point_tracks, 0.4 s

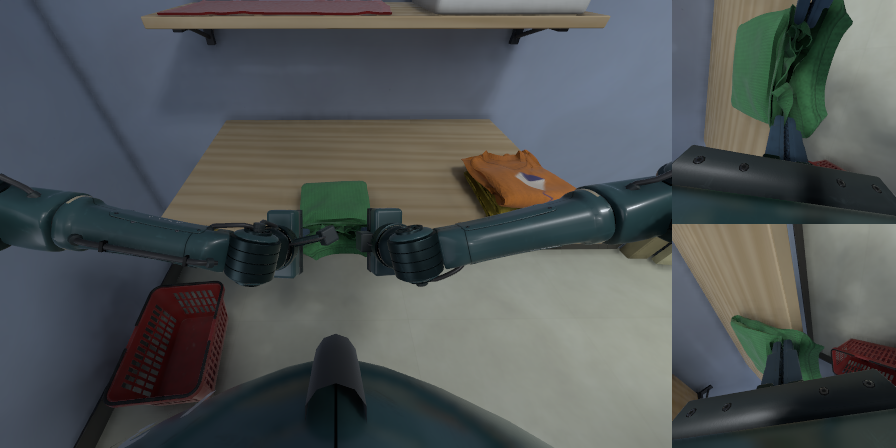R 65 20 543, -18 -9 98, 1 100 9, 2. L -67 24 539, 19 -8 98, 0 100 8, 4. Base. Head 0 45. Camera 1199, 0 -71 -71
0: (388.0, 241.9, 0.426)
1: (366.0, 227.2, 0.542)
2: (366.0, 237.8, 0.544)
10: (279.3, 244.0, 0.421)
11: (302.4, 240.2, 0.540)
12: (302.3, 228.9, 0.538)
base: (0.000, 0.000, 0.000)
head: (0.000, 0.786)

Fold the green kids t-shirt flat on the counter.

0: (388.3, 242.2, 0.425)
1: (366.5, 226.6, 0.542)
2: (366.5, 239.2, 0.544)
10: (279.3, 243.7, 0.421)
11: (302.4, 240.6, 0.539)
12: (302.3, 228.6, 0.537)
